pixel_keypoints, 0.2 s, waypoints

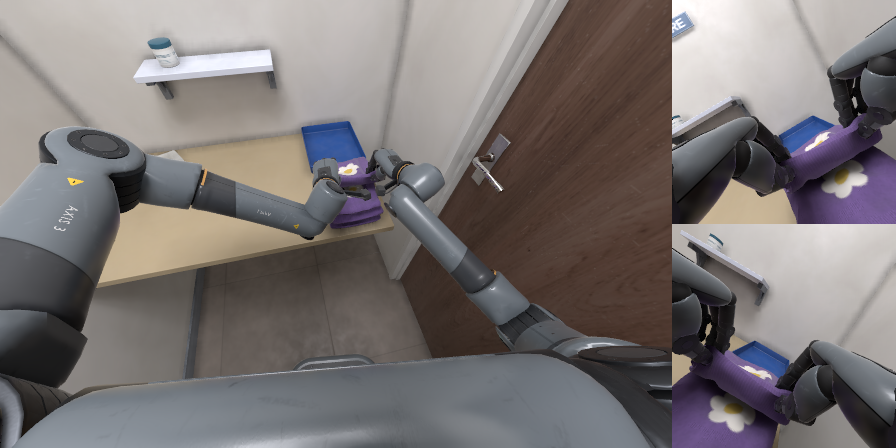R 109 -158 708, -27 18 95, -19 -97 13, 2, tips 12 34 123, 24 49 125, 6 54 125, -13 49 122. L -8 -133 692, 8 12 99, 19 97 -13, 0, tips 19 -41 123, 24 -57 126, 6 -55 126, -13 -48 121. Base. Head -4 55. Camera 626, 0 -57 -82

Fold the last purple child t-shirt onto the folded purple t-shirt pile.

R554404503534431503534427502t510541479i498475487m500486492r501499500 L493421505t500484494i499515494m500509496r500500500 B500500500
